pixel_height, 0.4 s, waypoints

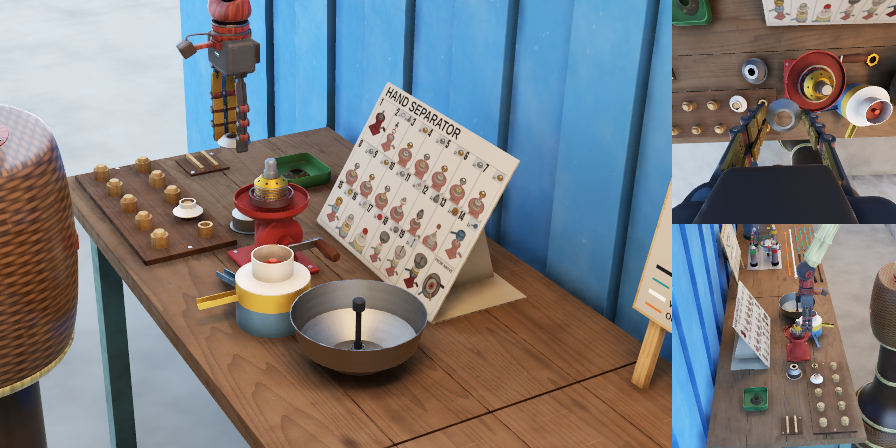R -172 735 1819, -1 100 0, 48 0 -88, 56. Camera 956, 0 45 89, 100 -1 0

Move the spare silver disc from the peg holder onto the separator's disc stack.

R267143221499500499491
